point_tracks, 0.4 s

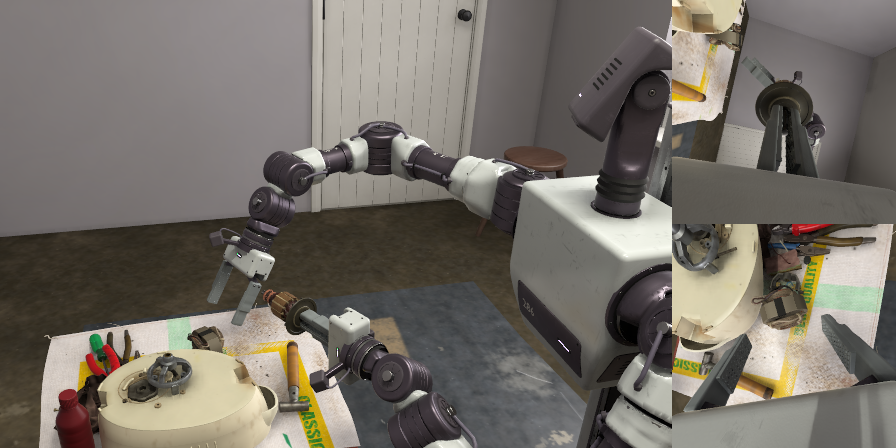R -224 172 1280, -42 90 6, -60 -32 73, 95. L -57 159 1084, -69 -32 65, 1 -90 -43, 7. Camera 828, 2 -90 -43
0: (249.1, 254.2, 1.274)
1: (238.4, 319.9, 1.238)
2: (211.6, 295.9, 1.322)
10: (350.8, 347.3, 1.005)
11: (301.7, 309.1, 1.078)
12: (301.8, 322.4, 1.089)

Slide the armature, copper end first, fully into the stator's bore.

0: (247.3, 258.7, 1.276)
1: (238.5, 324.7, 1.243)
2: (208.4, 300.2, 1.321)
10: (350.9, 347.2, 1.005)
11: (301.8, 310.3, 1.079)
12: (301.8, 320.2, 1.088)
